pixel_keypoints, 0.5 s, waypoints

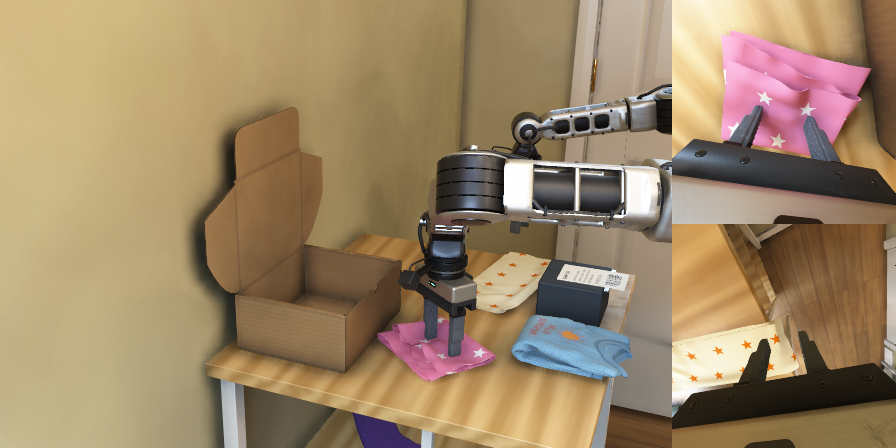R 394 0 1728, 1 94 34, 55 -28 78, 40. L 177 193 1341, 1 94 34, -46 -30 84, 58. Base. Camera 652, 0 -94 -34

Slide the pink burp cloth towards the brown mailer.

R685418500676505500687493500 L603583480593669481609700479 B500500500
